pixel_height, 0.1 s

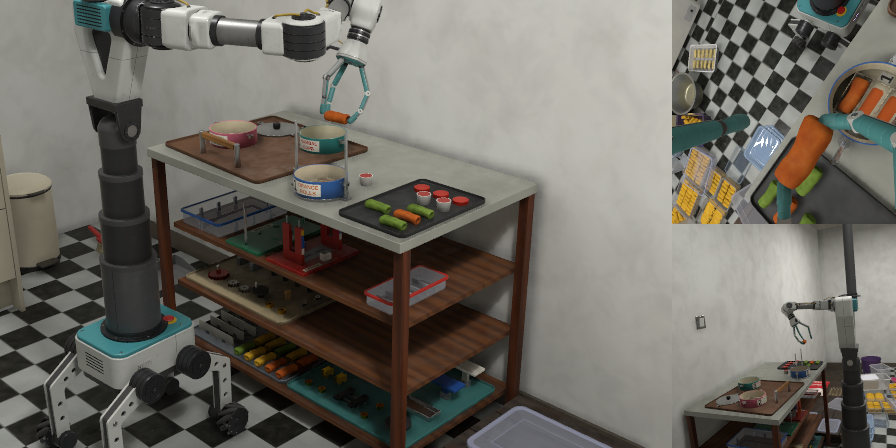R -9 736 2502, -31 88 -35, 59 47 66, 79, tips 0 -45 200, 40 23 199, -40 23 200. Base. Camera 995, 0 39 92, 100 0 0

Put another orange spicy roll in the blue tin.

R319107259500497500485t500500500i496500500m503500499 B500500500
